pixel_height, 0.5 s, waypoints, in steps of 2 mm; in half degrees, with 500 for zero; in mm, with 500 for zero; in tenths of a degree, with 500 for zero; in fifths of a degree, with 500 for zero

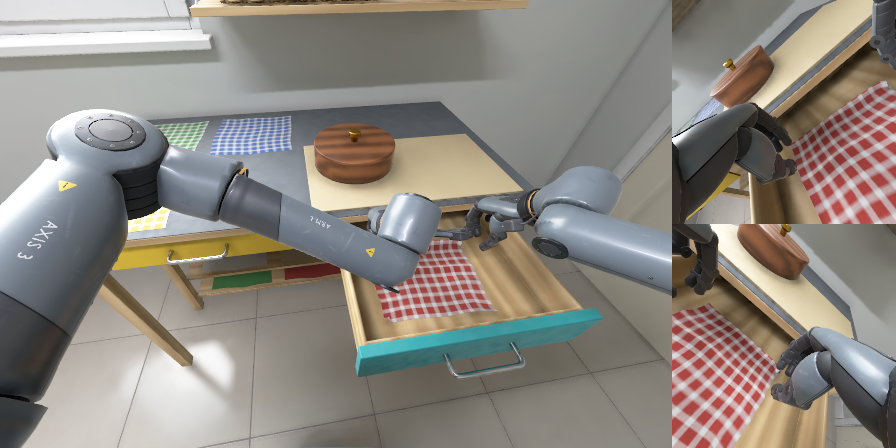R 313 445 401, 0 100 -1, -22 1 97, 21, tips 17 27 123, 25 66 124, 6 65 124, -13 40 67. L 111 456 391, 0 100 6, 9 6 -99, 21, tips 17 -28 124, 25 -66 125, 6 -66 125, -13 -40 66. Base. Head 0 45. Camera 1219, 0 71 71, 100 0 0

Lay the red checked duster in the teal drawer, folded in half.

R476241381500500500518t500490500i501510500m500511500r500500500 L385248376498500500516t500510500i501490500m500491500r500500500 B500500500 E500500
